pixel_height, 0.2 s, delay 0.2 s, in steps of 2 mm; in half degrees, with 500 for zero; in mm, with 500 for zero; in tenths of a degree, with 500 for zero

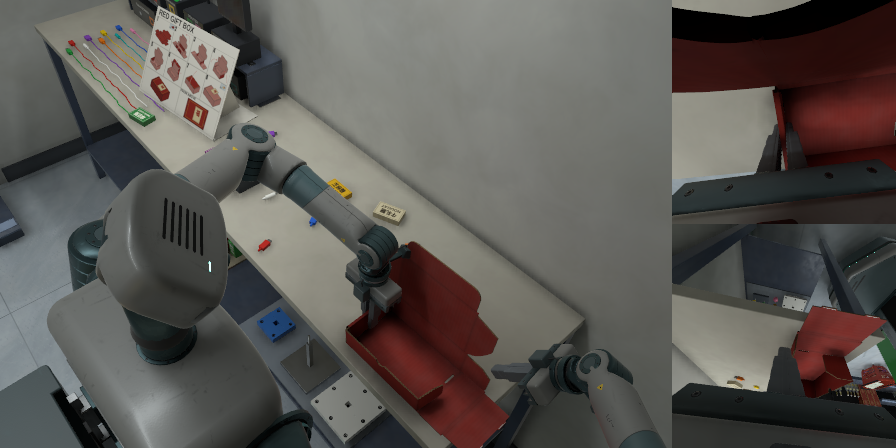R 354 1082 597, -44 78 45, -72 0 -69, 0. L 88 1119 751, 0 100 0, 66 0 -75, 9. Base. Camera 1988, 1 73 69, 100 -1 0

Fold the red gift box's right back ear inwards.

R478378440496500495500 L369319433500500500497 B500500500
